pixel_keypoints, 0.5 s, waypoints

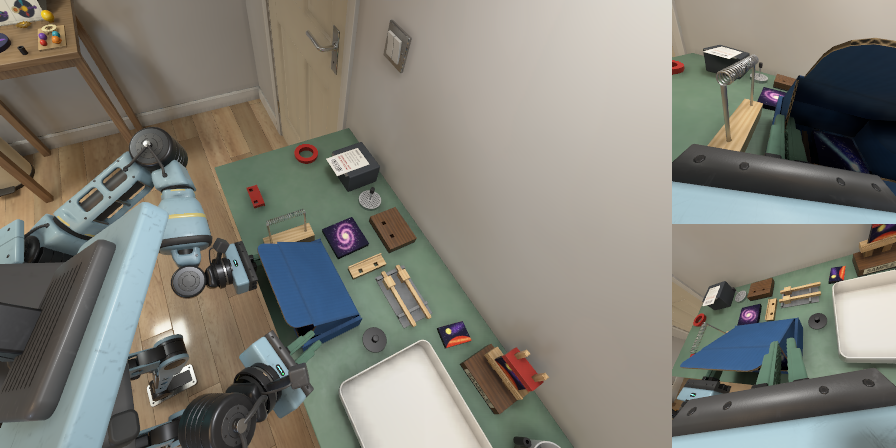R -46 214 575, 49 -17 86, 62 76 -20, 10. L -142 79 787, 85 -23 46, 46 76 -46, 2. Base. Camera 814, 6 -52 -85

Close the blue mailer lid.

R423646548438585552448598567 L394566501444549505442542501 B500500500
